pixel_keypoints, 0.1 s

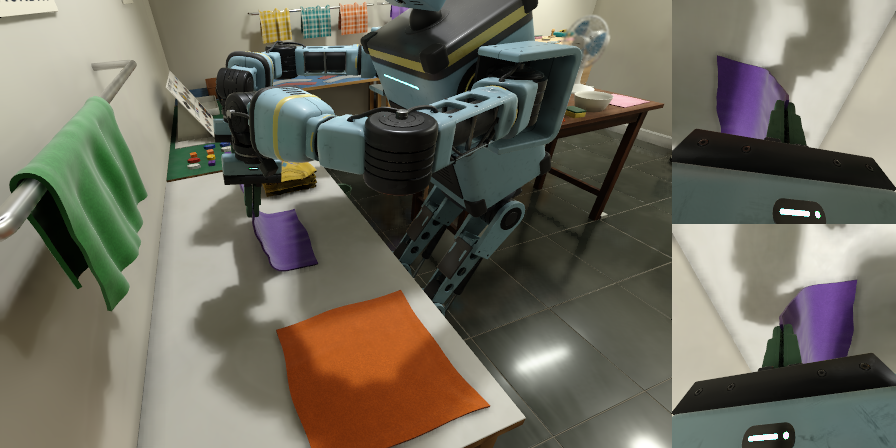R -264 -156 932, -11 85 51, 93 -8 35, 2. L -179 -29 741, -11 85 51, -94 8 -34, 3. Base. Camera 1349, -5 -82 -56

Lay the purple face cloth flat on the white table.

R401358510399424511404424508 L414414514411491514419491511
